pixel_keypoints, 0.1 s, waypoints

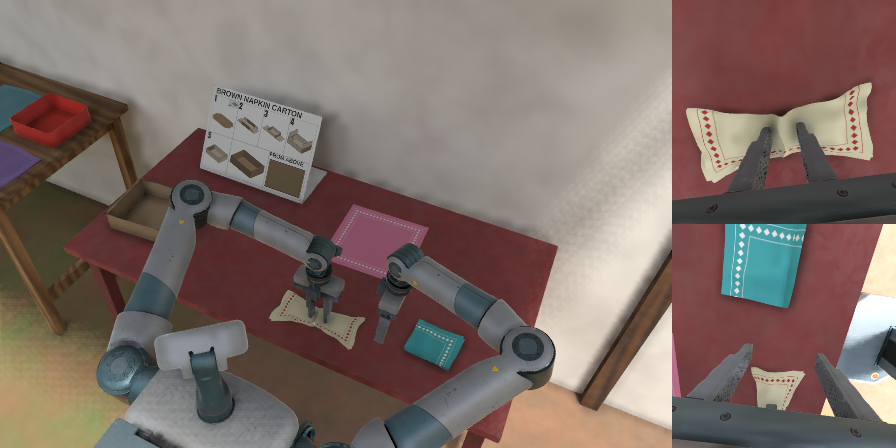R 132 262 1532, -11 68 73, -42 63 -65, 88. L -47 257 1650, -2 71 71, 91 30 -28, 35. Base. Camera 2158, 2 -71 -70

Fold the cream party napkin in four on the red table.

R556607500556625500541671500 L482595502490639502475631501 B500499500
